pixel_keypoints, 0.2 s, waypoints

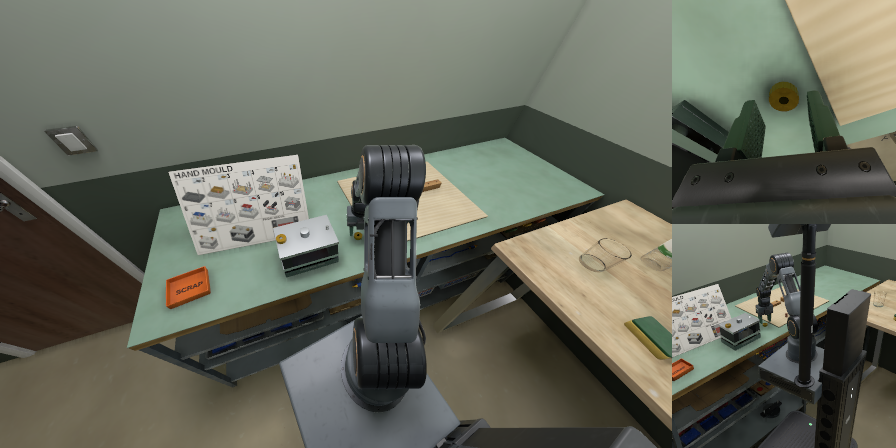R 86 24 856, 0 68 74, 100 0 0, 46. Base. Head -28 48. Camera 696, 0 -67 -74

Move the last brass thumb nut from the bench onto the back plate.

R524477514
